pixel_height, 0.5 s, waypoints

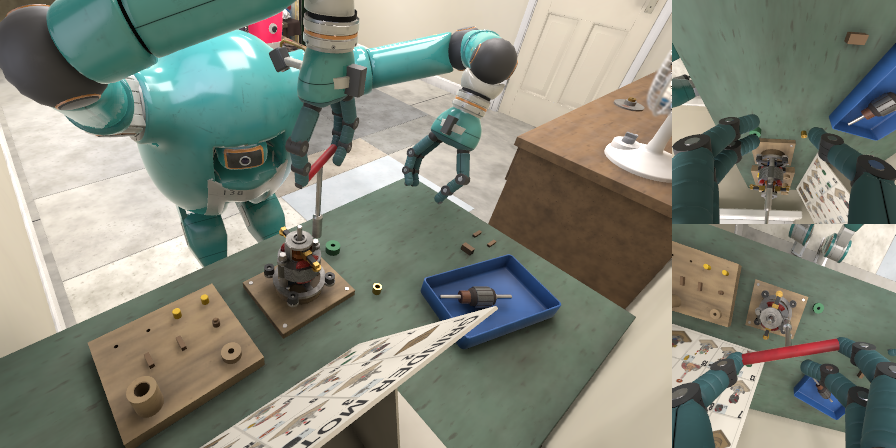R -1 267 445, -2 100 -1, 51 2 86, 72, tips 0 -48 145, 12 58 146, -12 24 145. L 198 395 588, -32 91 -27, 64 0 -77, 49, tips 0 34 146, 12 -33 147, -12 -33 147. Base. Camera 526, 4 65 76, 100 -7 0

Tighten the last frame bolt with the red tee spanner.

R293134308501491498486t500524497i500463497m500500499 L426185131500500500501t500500500i500499500m500500500 B500500500
